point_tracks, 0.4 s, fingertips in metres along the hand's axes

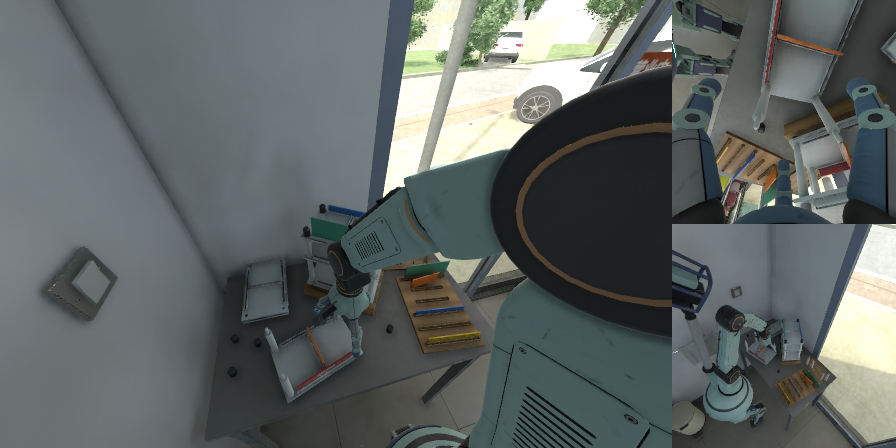R 28 249 586, -1 76 66, -23 -64 73, 142, tips 0 -82 146, 71 41 146, -71 41 146. Base. Camera 747, 0 -76 -65
0: (348.0, 292.8, 0.508)
1: (354.9, 350.8, 0.527)
2: (338.2, 291.3, 0.646)
3 thumb: (0.000, -0.082, 0.146)
4 index: (0.071, 0.041, 0.146)
5 middle: (-0.071, 0.041, 0.146)
base: (0.000, 0.000, 0.000)

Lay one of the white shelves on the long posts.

0: (311.1, 270.4, 0.532)
1: (319.0, 326.8, 0.551)
2: (309.3, 273.8, 0.670)
4 index: (0.071, 0.041, 0.147)
5 middle: (-0.071, 0.041, 0.147)
